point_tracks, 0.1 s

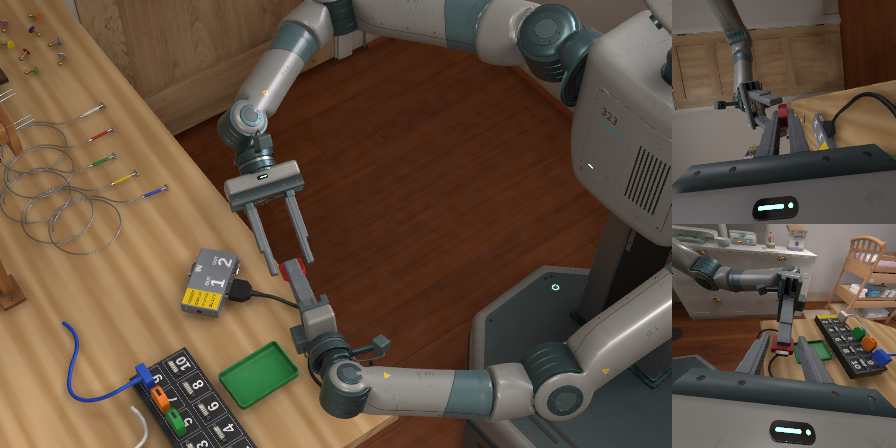R -77 66 1792, 33 92 -18, -94 30 -18, 52. L -73 81 1797, -34 -67 66, 9 68 73, 14. Camera 1614, -1 -61 -79
0: (266.9, 196.6, 1.814)
1: (309.6, 255.3, 1.799)
2: (269.6, 268.4, 1.786)
10: (315.0, 322.5, 1.718)
11: (293.3, 277.1, 1.810)
12: (290.9, 264.3, 1.785)

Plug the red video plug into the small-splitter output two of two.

0: (265.7, 192.8, 1.816)
1: (310.0, 250.8, 1.801)
2: (266.7, 265.0, 1.788)
10: (314.7, 322.4, 1.718)
11: (292.7, 274.4, 1.804)
12: (291.3, 266.8, 1.790)
